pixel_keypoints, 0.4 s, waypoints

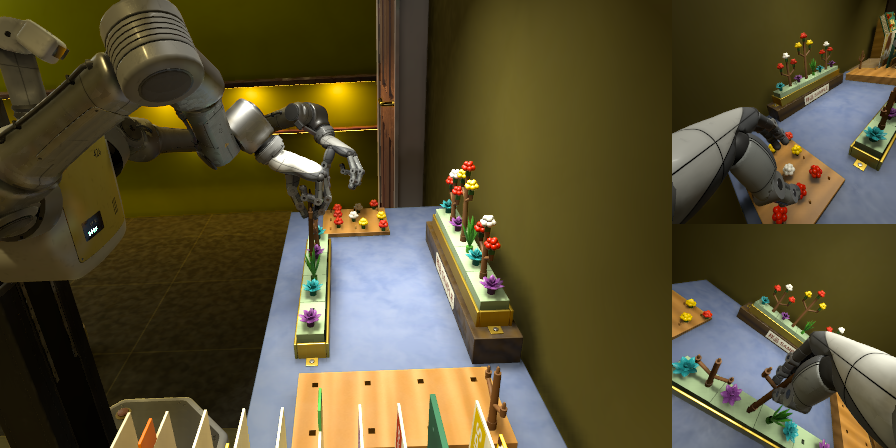R -54 -28 1026, 10 90 41, 100 -9 -4, 4, tips 16 38 135, 26 57 136, 7 59 136, -11 45 65. L 11 -115 1375, -5 100 0, -91 -5 42, 62, tips 12 -12 134, 25 -89 136, 7 -90 135, -11 -44 71. Base. Camera 586, -5 -91 -42

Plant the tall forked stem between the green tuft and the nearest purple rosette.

R469399500472480500480479500t502506499i499497499m500498499r500499501 L505377500489439501517440499t500500500i501500500m500500501r500500500 B499500500
